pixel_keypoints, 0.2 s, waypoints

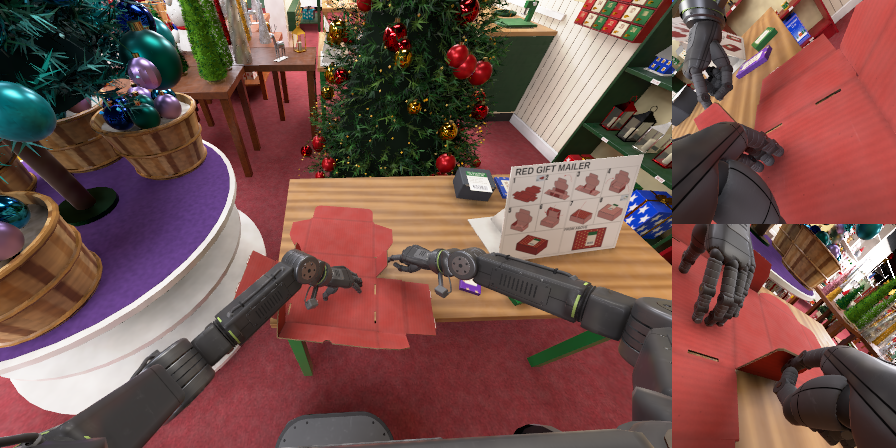R 198 133 738, -13 54 83, -76 -60 27, 0, tips 28 66 79, 24 90 103, 4 34 54, -9 32 49, -19 32 46. L 19 200 721, 3 64 76, -97 21 -14, 81, tips 14 10 102, 18 -89 104, 3 -90 105, -11 -90 102, -23 -88 86. Base. Head -3 49. Camera 686, 0 -66 -75

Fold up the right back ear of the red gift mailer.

R567541509555568513549562511t500500500i501504498m500500500r500500501l501499501 L505574512490611510520599509t499496500i500500500m500510502r500500500l500500500 B500500500
